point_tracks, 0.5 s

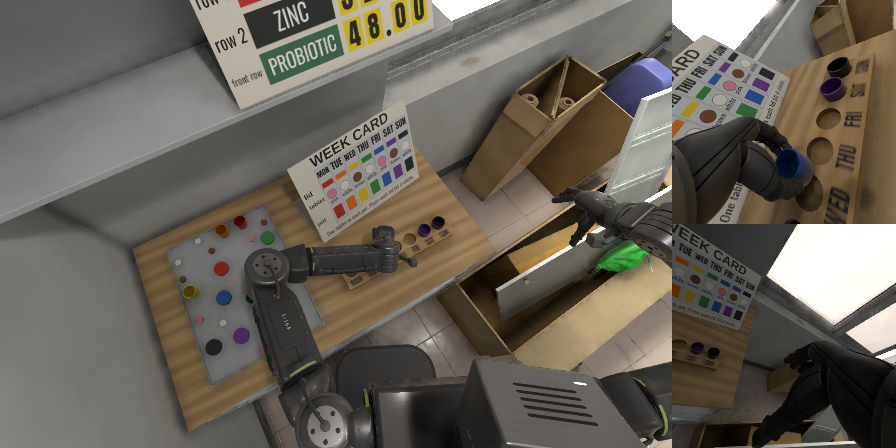R 490 -8 682, 3 39 92, -5 -92 39, 81, tips 13 -10 103, 18 89 104, 3 90 105, -11 90 102, -24 88 86. L 152 62 992, 2 39 92, -14 91 -39, 33, tips 12 -15 105, 20 -61 105, 6 -61 106, -8 -35 48, -18 -35 43. Base. Camera 1009, -3 -39 -92
0: (607.2, 192.4, 0.572)
1: (572.9, 241.6, 0.662)
2: (556.9, 198.5, 0.702)
3: (0.013, -0.010, 0.103)
4: (0.018, 0.089, 0.104)
5: (0.003, 0.090, 0.105)
6: (-0.011, 0.090, 0.102)
7: (-0.024, 0.088, 0.086)
10: (389.4, 228.3, 0.882)
11: (383.4, 251.1, 0.982)
12: (384.8, 235.1, 1.002)
13: (0.012, -0.015, 0.105)
14: (0.020, -0.061, 0.105)
15: (0.006, -0.061, 0.106)
16: (-0.008, -0.035, 0.048)
17: (-0.018, -0.035, 0.043)
base: (0.000, 0.000, 0.000)

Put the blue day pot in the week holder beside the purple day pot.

0: (607.3, 192.5, 0.572)
1: (572.9, 241.7, 0.663)
2: (557.0, 198.6, 0.702)
10: (419.3, 218.6, 0.896)
11: (410.5, 239.6, 0.999)
12: (411.2, 228.3, 1.013)
13: (0.013, -0.030, 0.102)
14: (0.019, -0.053, 0.104)
15: (0.005, -0.053, 0.103)
16: (-0.008, -0.034, 0.048)
